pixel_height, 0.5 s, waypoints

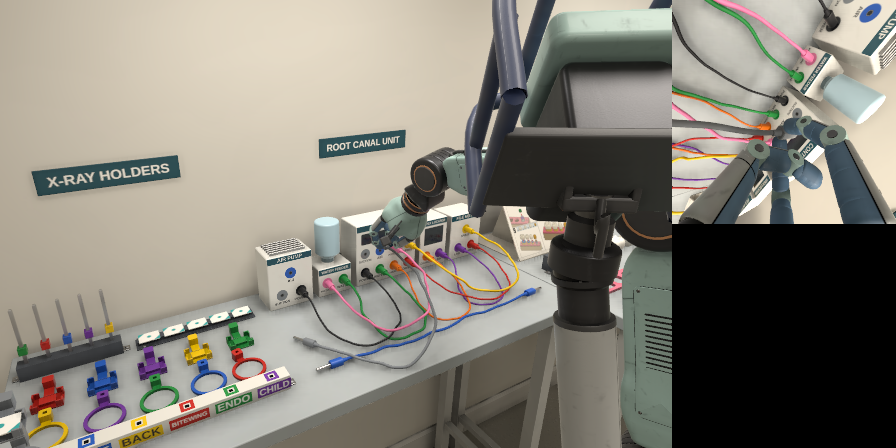R 105 397 910, -29 79 54, -39 -61 69, 19, tips 0 28 101, 12 1 145, -13 1 145. Base. Camera 553, -1 36 93, 100 2 0

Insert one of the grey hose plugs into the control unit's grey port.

R384251123496502498485t500501501i481497490m518498491
